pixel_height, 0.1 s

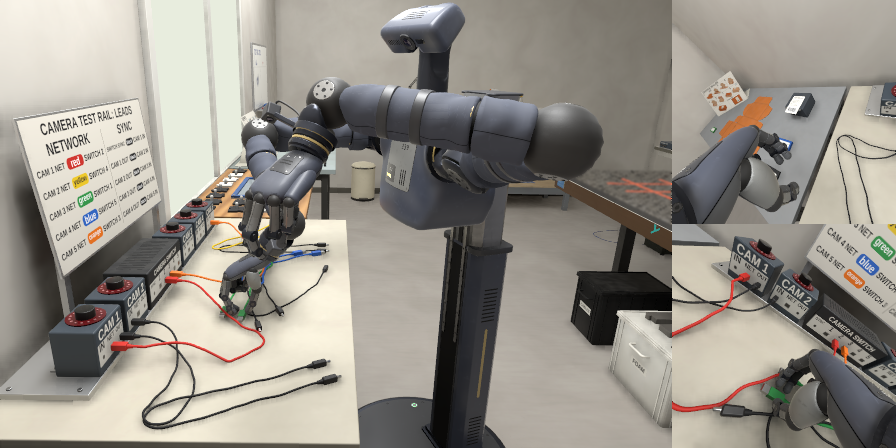R -203 523 986, 0 100 -7, -100 0 1, 14, tips 16 33 123, 23 64 125, 6 62 125, -10 40 65, -21 39 59. L -91 247 661, -6 100 4, 59 0 81, 33, tips 15 -23 125, 23 -71 126, 6 -71 125, -10 -40 66, -22 -39 59. Base. Camera 544, 0 31 95, 100 -1 0

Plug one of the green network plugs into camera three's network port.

R241310015500500500493t500501500i500498500m500500500r500501500l500500500 L269243297500500500501t500500500i500500500m500500500r500500500l500500499 B500500500
